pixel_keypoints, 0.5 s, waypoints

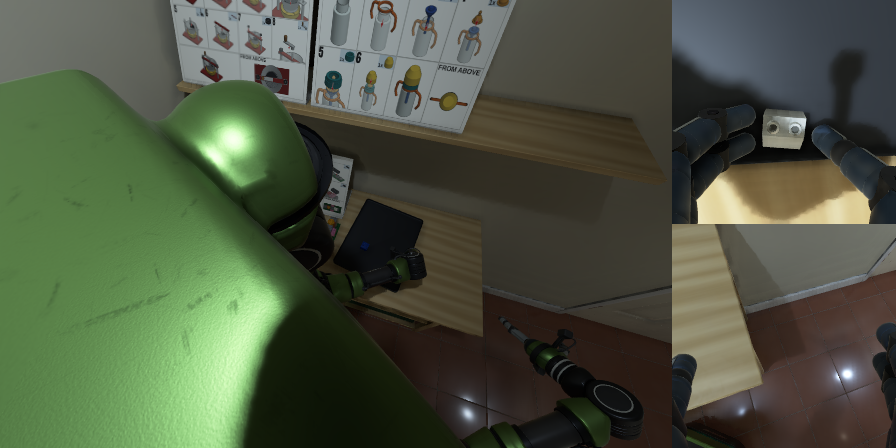R 587 333 675, 43 -3 90, 83 40 -38, 126, tips 0 -75 146, 12 74 147, -12 74 147. L 272 187 961, -10 44 89, 58 -70 41, 41, tips 0 30 146, 12 -29 146, -12 -28 146. Base. Head 58 59. Camera 1805, 0 -51 -86

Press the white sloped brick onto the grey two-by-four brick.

R709697500 L572552510563560503560569515t500493500i500507500m500506500 B500500500
